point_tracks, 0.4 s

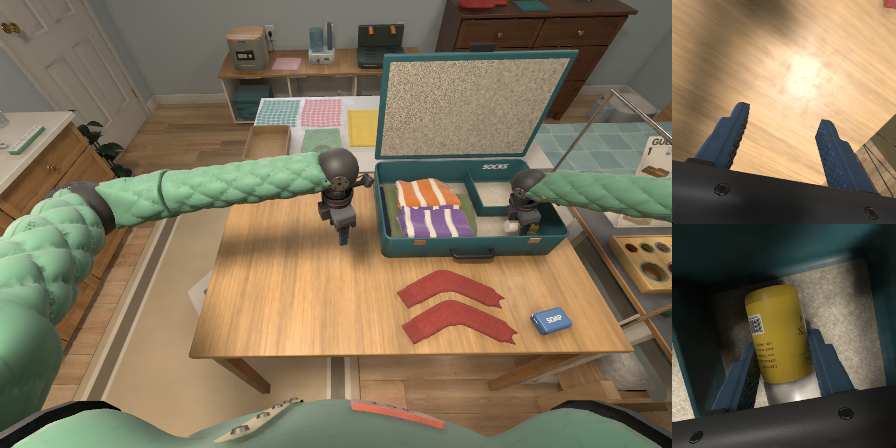R 619 8 980, 34 58 74, 1 79 -62, 41. L 6 18 757, 2 61 79, 35 74 -58, 60. Base. Head 0 52. Camera 1621, -2 -61 -79
0: (524.1, 203.0, 0.891)
1: (515.6, 218.4, 0.999)
2: (522.8, 232.8, 0.961)
10: (336.8, 198.3, 0.662)
11: (343.0, 241.7, 0.734)
12: (332.1, 218.5, 0.780)
base: (0.000, 0.000, 0.000)
head: (-0.001, 0.908)

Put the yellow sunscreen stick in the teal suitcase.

0: (524.2, 203.1, 0.892)
1: (514.9, 216.8, 1.004)
2: (523.9, 234.8, 0.957)
10: (336.8, 198.4, 0.662)
11: (342.9, 241.7, 0.733)
12: (332.0, 218.6, 0.780)
